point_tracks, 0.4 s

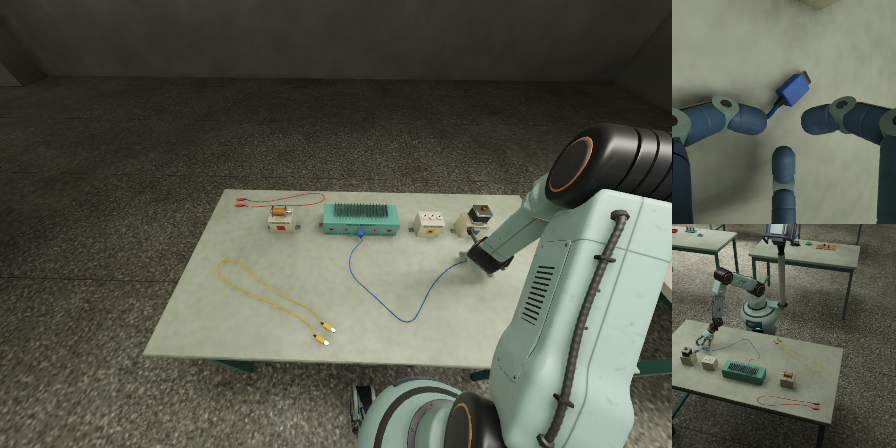R 515 121 796, 49 16 86, 85 13 -51, 28, tips 0 -22 133, 19 11 133, -19 11 133. Base. Camera 736, 0 -62 -78
0: (482.7, 255.9, 0.692)
1: (472.2, 255.6, 0.808)
2: (488.2, 258.4, 0.783)
3: (0.000, -0.022, 0.133)
4: (0.019, 0.011, 0.133)
5: (-0.019, 0.011, 0.133)
base: (0.000, 0.000, 0.000)

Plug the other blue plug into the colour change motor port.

0: (483.3, 255.1, 0.699)
1: (472.8, 254.9, 0.814)
2: (488.6, 257.7, 0.790)
4: (0.020, 0.011, 0.133)
5: (-0.020, 0.011, 0.133)
